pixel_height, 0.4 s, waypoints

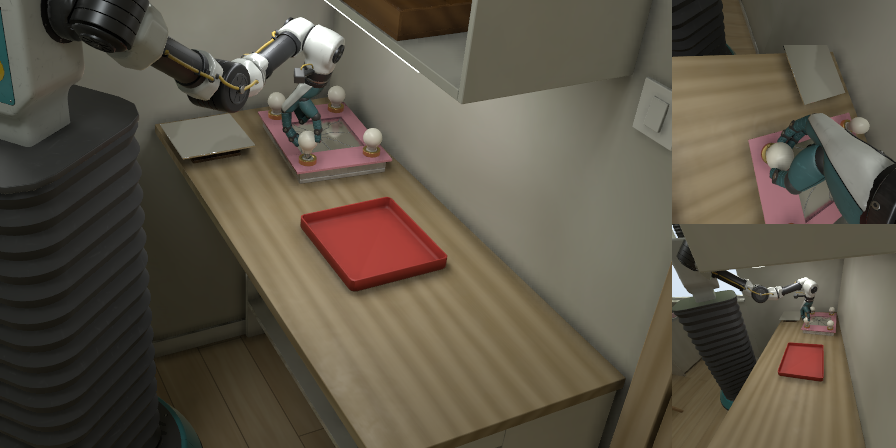R -11 931 1752, 34 93 -17, -83 38 41, 35, tips 15 22 124, 24 73 125, 6 72 125, -10 43 56, -22 42 51. Base. Camera 1033, 3 55 83, 100 -6 0

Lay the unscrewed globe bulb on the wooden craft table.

R308137102500500500485t503524494i499486497m500490497r501499500l500500500 B500500500
